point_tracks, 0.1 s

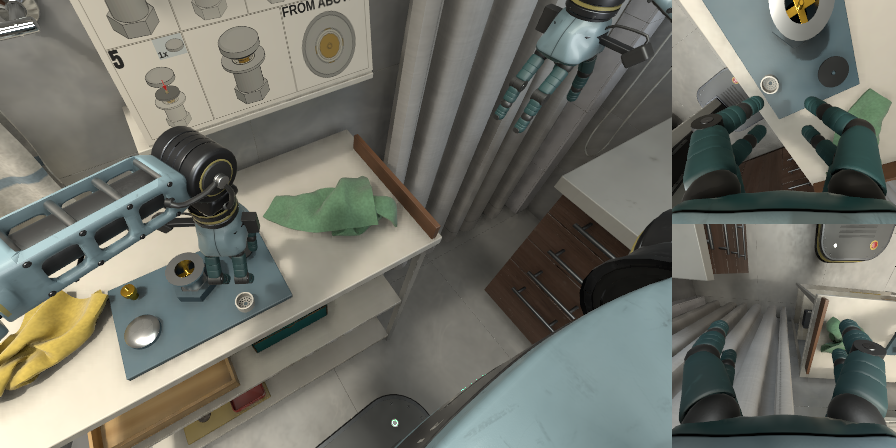R 317 -190 553, 0 57 82, -82 47 -33, 112, tips 19 -66 131, 19 66 131, -19 66 131, -19 -66 131. L -156 60 570, -1 57 82, -3 -82 57, 41, tips 19 29 130, 19 -28 130, -19 -28 130, -19 29 130. Base. Camera 630, 0 -57 -82
0: (581.7, 21.3, 0.454)
1: (563.0, 86.8, 0.574)
2: (510.2, 116.8, 0.531)
3: (0.019, -0.066, 0.131)
4: (0.019, 0.066, 0.131)
5: (-0.019, 0.066, 0.131)
6: (-0.019, -0.066, 0.131)
10: (218.5, 216.7, 0.472)
11: (240.3, 243.9, 0.588)
12: (235.7, 277.2, 0.553)
13: (0.019, 0.029, 0.130)
14: (0.019, -0.028, 0.130)
15: (-0.019, -0.028, 0.130)
16: (-0.019, 0.029, 0.130)
base: (0.000, 0.000, 0.000)

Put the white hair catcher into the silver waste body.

0: (581.7, 21.4, 0.454)
1: (563.1, 86.7, 0.574)
2: (510.2, 116.9, 0.531)
10: (222.4, 239.6, 0.495)
11: (237.1, 260.1, 0.613)
12: (243.9, 296.2, 0.575)
13: (0.019, 0.033, 0.131)
14: (0.019, -0.033, 0.131)
15: (-0.019, -0.033, 0.131)
16: (-0.019, 0.033, 0.131)
